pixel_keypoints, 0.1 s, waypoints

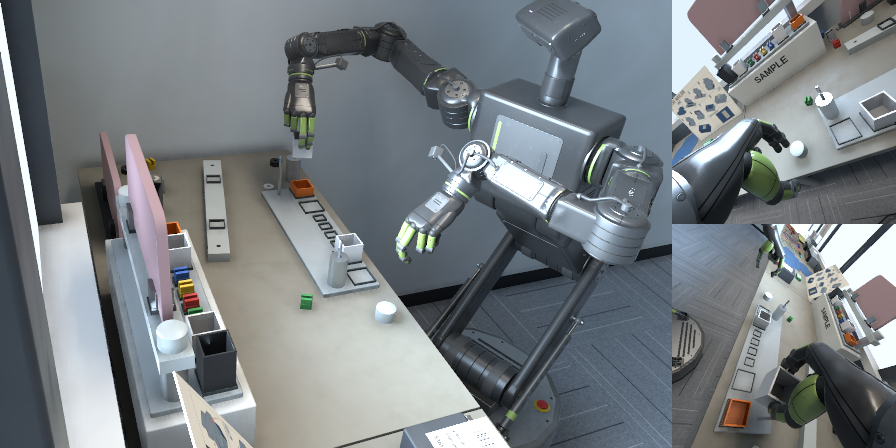R -79 -210 1622, -10 84 53, 10 54 -84, 43, tips 15 17 124, 23 75 125, 6 75 125, -10 43 56, -22 42 51. L 167 56 1337, -10 84 53, 82 -23 52, 49, tips 15 -15 124, 24 -79 125, 6 -79 125, -10 -40 66, -21 -39 59. Base. Camera 879, 10 -84 -53

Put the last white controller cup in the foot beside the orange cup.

R481342499475402495480416504t502522495i499489498m500489497r500500500l501499501 L590464500592533499568545501t500500500i500500500m500500500r500500500l500499499
